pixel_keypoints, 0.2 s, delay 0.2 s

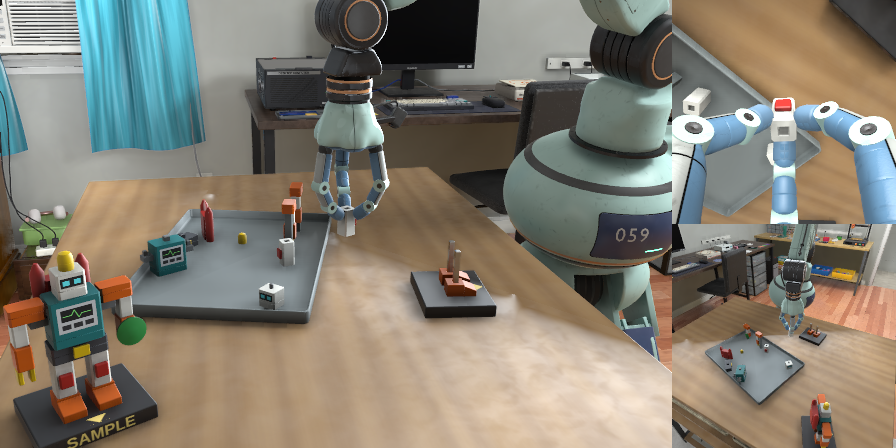R 15 -22 934, -1 93 35, 16 35 -92, 17, tips 0 -18 146, 14 8 146, -13 8 146. Base. Camera 423, 1 -94 -35

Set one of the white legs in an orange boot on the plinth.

R574339463574467458570475473t500508496i490493495m510493494 B500500500
